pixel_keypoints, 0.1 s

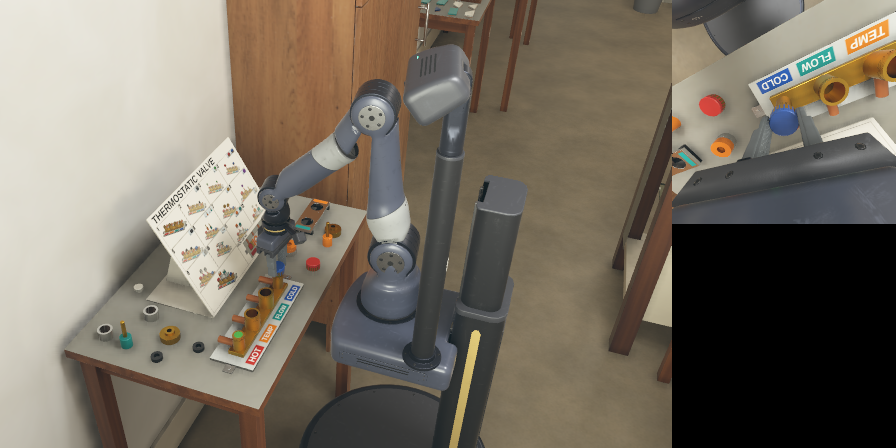R -149 108 1764, -3 81 59, -45 52 -73, 37. Base. Camera 1218, 3 -81 -59

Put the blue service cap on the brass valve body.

R441507501446557499437572503 B500500500
